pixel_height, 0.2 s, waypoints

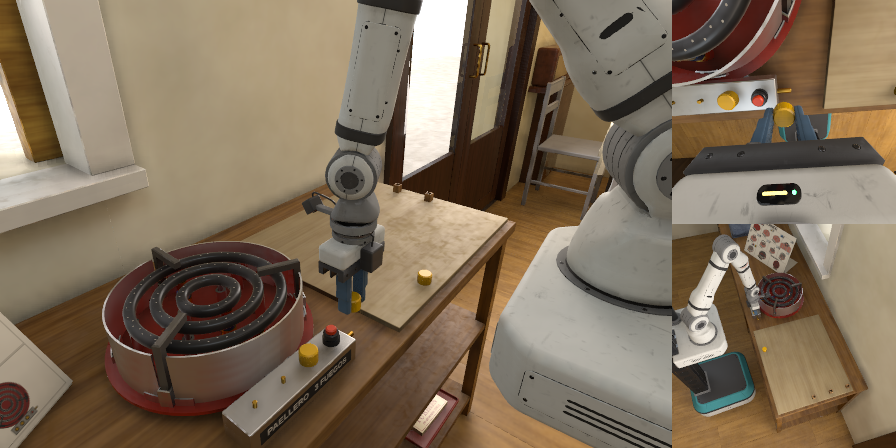R 27 426 558, 0 100 1, 61 -1 79, 29. Base. Camera 535, 0 46 89, 100 0 0

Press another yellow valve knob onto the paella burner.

R322320107499501501471 B500500500
